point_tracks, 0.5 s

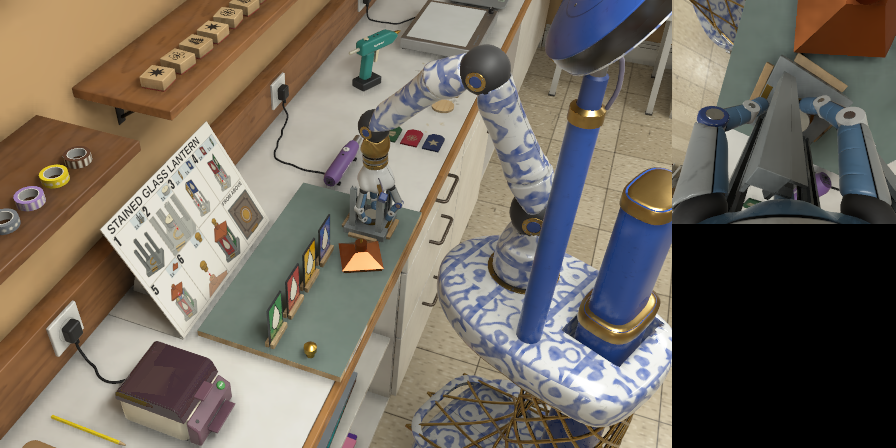R 101 -26 1822, 6 77 63, -92 -20 33, 41, tips 0 -29 146, 25 15 147, -25 14 147. Base. Camera 1230, 0 -76 -65
0: (374.9, 172.5, 1.746)
1: (388.0, 214.9, 1.812)
2: (364.5, 210.1, 1.832)
3: (0.000, -0.029, 0.146)
4: (0.025, 0.015, 0.147)
5: (-0.025, 0.014, 0.147)
base: (0.000, 0.000, 0.000)

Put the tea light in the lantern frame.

0: (373.8, 173.0, 1.748)
1: (384.9, 214.8, 1.815)
2: (367.2, 211.4, 1.831)
3: (0.000, -0.028, 0.147)
4: (0.021, 0.014, 0.146)
5: (-0.021, 0.014, 0.145)
